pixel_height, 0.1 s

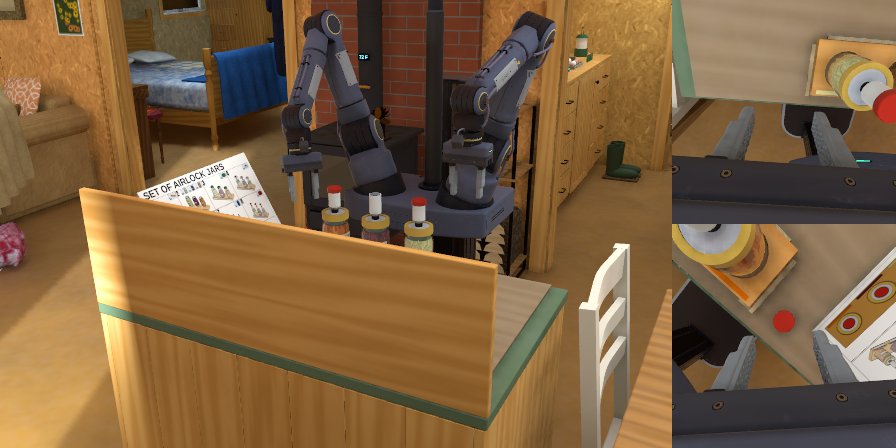R -109 622 1901, 7 98 -21, -96 0 -29, 55. L 300 532 1623, 0 100 0, -85 0 52, 55. Base. Camera 783, -1 35 94, 100 3 0

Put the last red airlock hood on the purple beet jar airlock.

R305206127496483498500 L465190250 B500500500
